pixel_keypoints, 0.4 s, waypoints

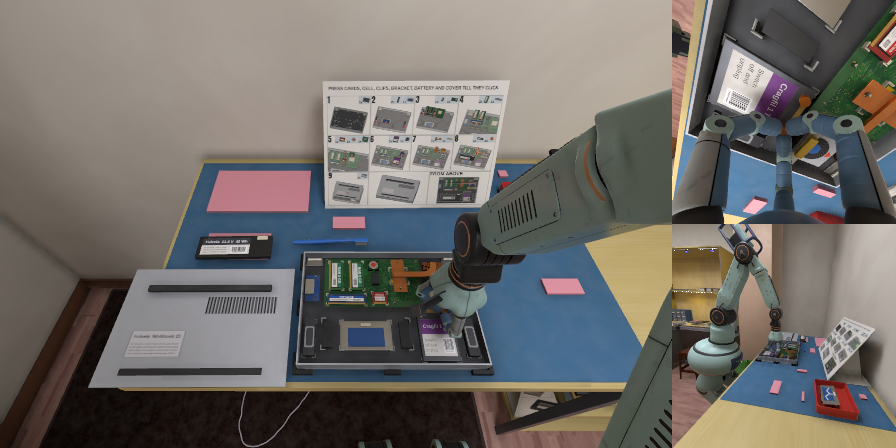R 210 175 645, 1 62 79, 0 -79 62, 7, tips 0 -11 132, 10 5 132, -10 6 132. Base. Head 0 52. Camera 648, 0 -62 -79

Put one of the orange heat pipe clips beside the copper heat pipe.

R600565521587617521585604515t500506496i491495494m509495494 B500500500
